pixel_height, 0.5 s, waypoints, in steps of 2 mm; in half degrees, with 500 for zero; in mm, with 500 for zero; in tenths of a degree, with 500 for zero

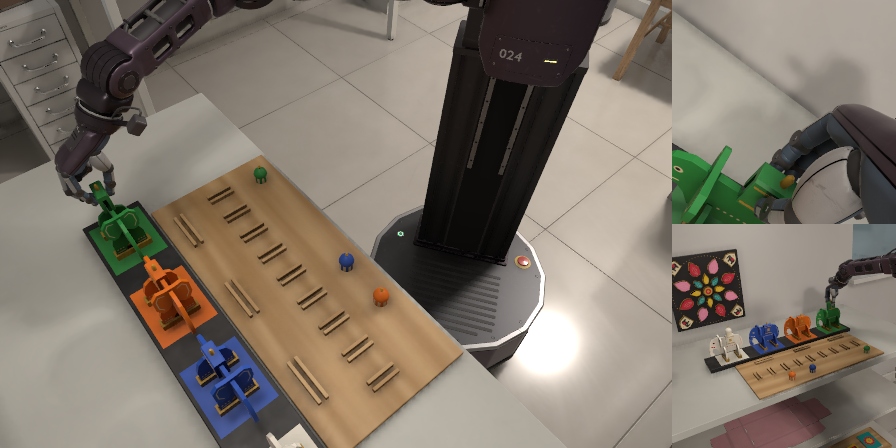R -382 611 543, 6 100 -6, -82 1 -57, 13, tips 14 23 105, 20 49 106, 5 50 105, -8 36 47, -18 35 42. Base. Camera 1536, -1 79 62, 100 1 0

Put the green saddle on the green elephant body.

R103202450500500500487t501512497i499491497m500496498r500499501l501499501 B500500500
